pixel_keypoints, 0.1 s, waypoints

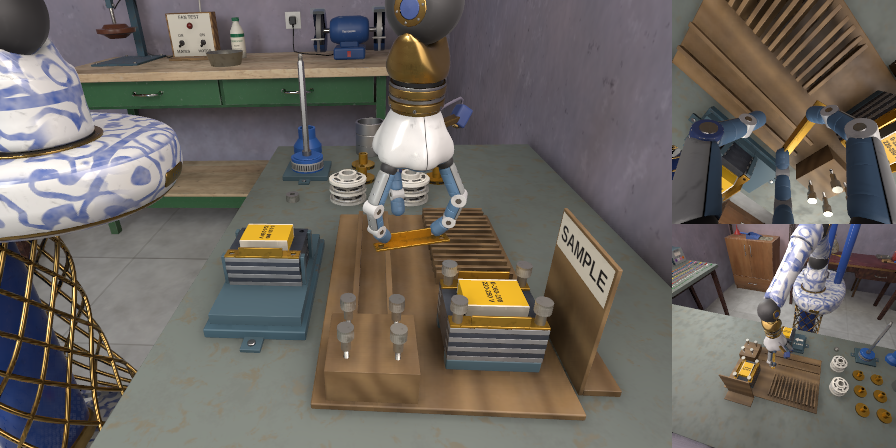R 90 -4 558, 2 82 57, 20 56 -81, 56, tips 0 -32 145, 34 17 147, -34 17 146. Base. Camera 355, -3 -88 -47

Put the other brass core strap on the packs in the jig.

R504326556505444529508476548t500500500i493499499m507499499 B500500500
